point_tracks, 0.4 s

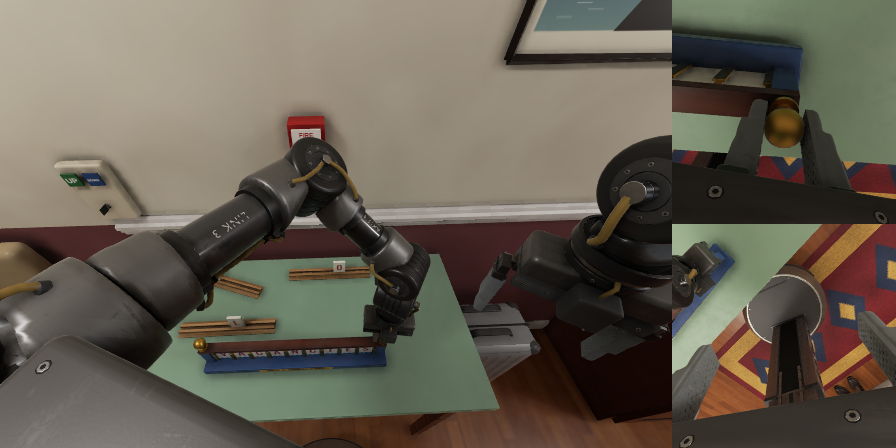R 244 121 327, 0 70 71, 86 36 -36, 110. L 120 287 674, 1 70 72, 100 7 -7, 27. Head 20 45. Camera 813, 0 -70 -71
0: (601.8, 263.9, 0.241)
1: (476.9, 297.3, 0.350)
2: (596.3, 349.0, 0.304)
10: (388.5, 314.6, 0.588)
11: (391.3, 336.6, 0.673)
12: (372.7, 334.8, 0.676)
head: (0.350, 0.785)

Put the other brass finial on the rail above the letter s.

0: (601.4, 263.7, 0.241)
1: (476.6, 297.1, 0.350)
2: (596.0, 348.7, 0.304)
10: (388.4, 315.0, 0.589)
11: (394.2, 338.0, 0.672)
12: (369.6, 335.0, 0.677)
